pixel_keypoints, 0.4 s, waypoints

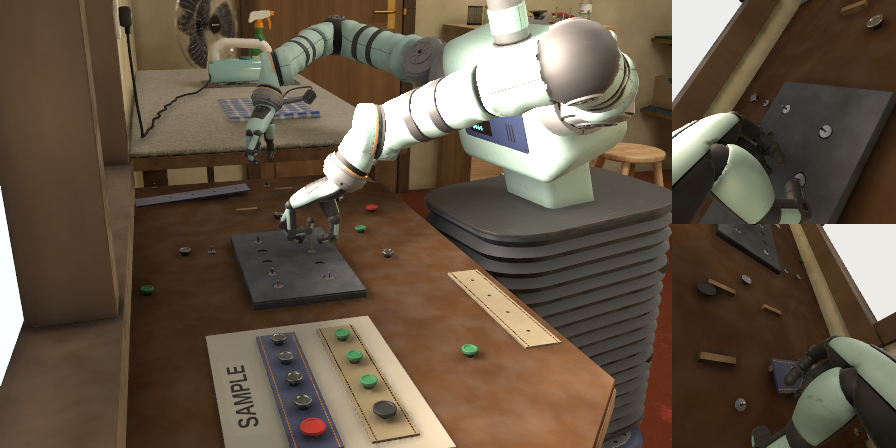R -152 -124 1359, 0 94 34, -42 30 -86, 29, tips 14 6 97, 14 60 92, 5 36 62. L -39 31 1010, 0 94 33, 100 3 -8, 11, tips 15 -23 90, 15 -55 92, 5 -37 59. Base. Camera 406, 0 -94 -34

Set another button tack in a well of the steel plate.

R426337503432421499424428508t500515494i501496500m500500500 L479407444491530446469529446t500500500i500500500m500500503 B500500500
